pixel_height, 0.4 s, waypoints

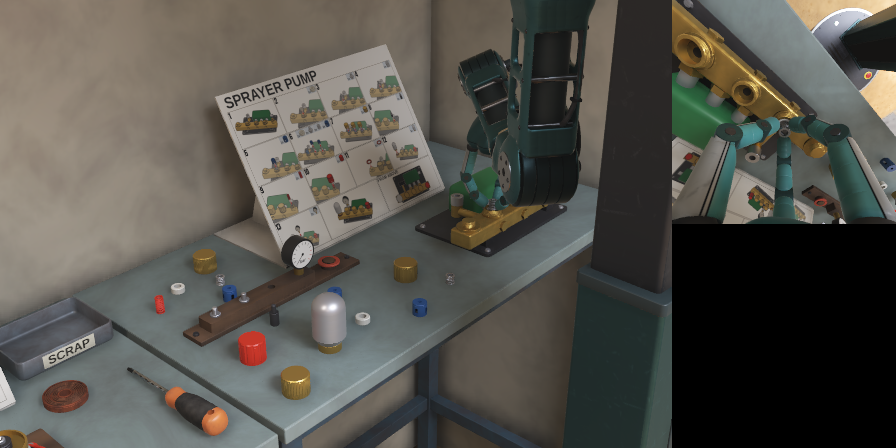R 247 626 1380, 0 100 0, -52 0 -85, 16, tips 0 -15 152, 13 8 152, -15 9 152. Base. Camera 707, -1 44 90, 100 3 0

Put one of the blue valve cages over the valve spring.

R493197080500500500506t500496500i503502500m498502500
